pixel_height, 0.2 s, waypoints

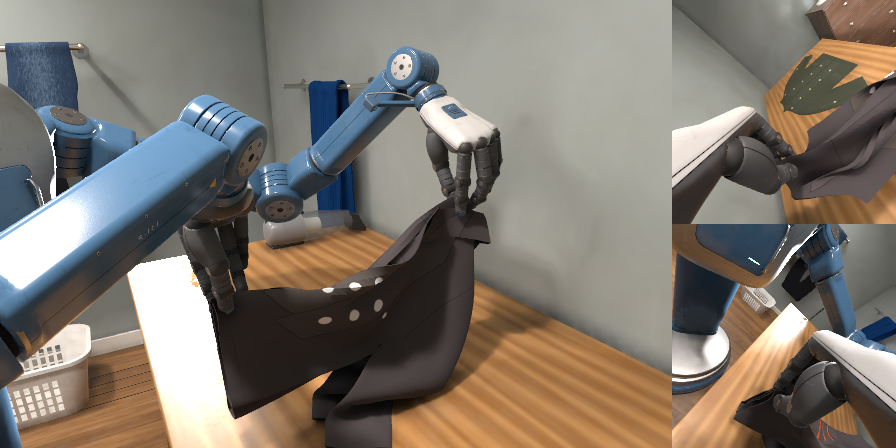R -192 311 691, 8 99 7, -49 -2 87, 3, tips 17 46 175, 28 69 178, 5 72 179, -17 70 173, -39 121 157. L 225 246 926, 13 99 3, -48 4 88, 1, tips 26 -53 177, 36 -78 180, 6 -73 178, -16 -65 171, -39 -72 155. Camera 572, -2 29 96, 100 5 0

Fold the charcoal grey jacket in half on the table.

R212295244502501499497t508532488i500480491m502487493r500500500l500506498 L446206302500501501499t500461483i491528488m501512494r500500500l500500500
